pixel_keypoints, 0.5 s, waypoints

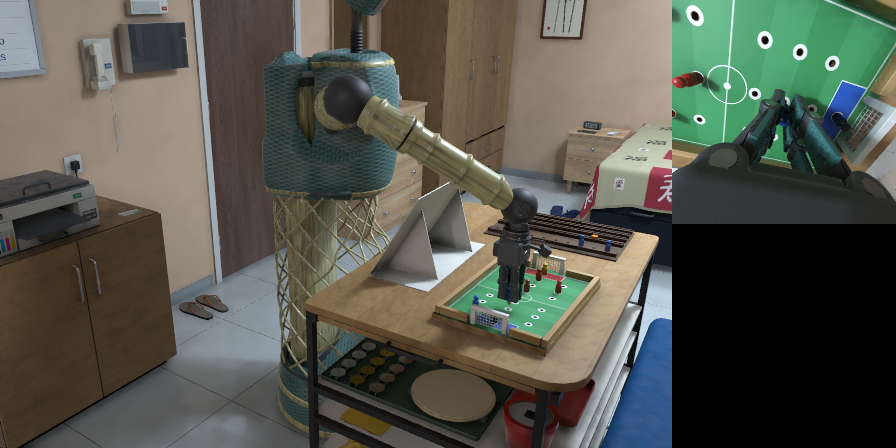R 440 173 1509, 1 94 35, -61 28 -74, 10. Base. Camera 749, -1 -94 -34

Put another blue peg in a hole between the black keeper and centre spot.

R676539502673602499670606504 B500500500
